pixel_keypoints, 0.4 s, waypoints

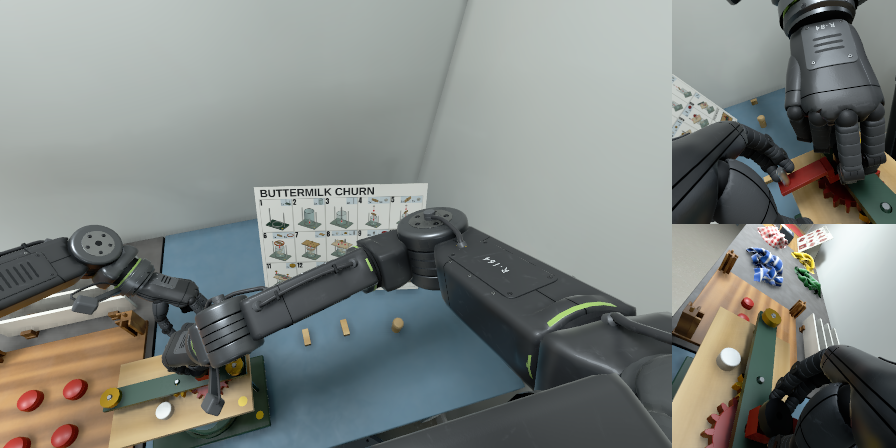R -230 240 533, -1 62 79, -99 -11 8, 21, tips 4 23 104, 21 56 105, 5 56 105, -8 34 49, -18 33 44. L -263 189 568, 11 90 42, -97 19 -15, 40, tips 12 -13 104, 20 -65 106, 5 -66 105, -8 -33 55, -18 -33 50. Base. Camera 809, 0 -62 -79

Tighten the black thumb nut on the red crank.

R333679498377707509349719489t502494500i500506500m501506500r500500502l500500501 L331573501337662501368651500t500500500i500500500m499502500l500500500 B500500500
